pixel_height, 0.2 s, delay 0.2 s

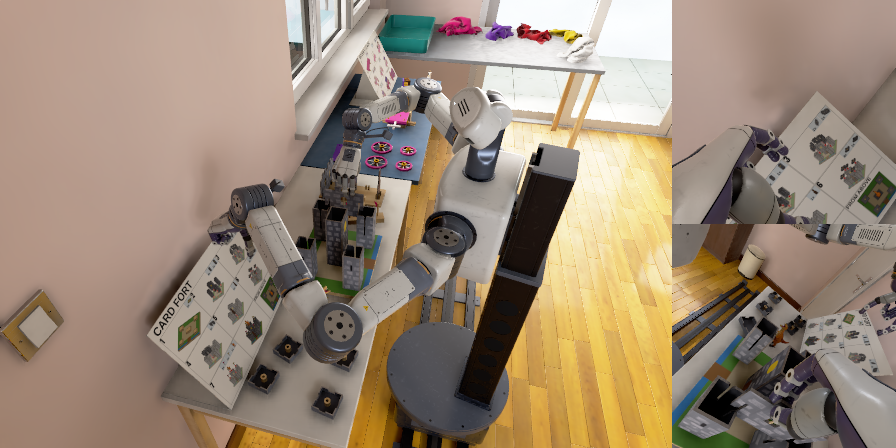R 29 829 1115, -4 100 -3, -29 -4 -96, 0, tips 16 39 125, 24 53 126, 7 54 126, -10 43 56, -22 42 51. L -267 763 805, 0 100 0, 83 0 -56, 74, tips 15 -3 124, 24 -91 126, 7 -91 125, -10 -40 66, -21 -39 59. Base. Camera 1060, -1 65 76, 100 2 0

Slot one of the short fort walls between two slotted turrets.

R349197203500500500500t502511497i498494498m500495498r500500500l500500500 L236245297500500500499t500500500i500500500m500500500r500500500l500500500 B500500500
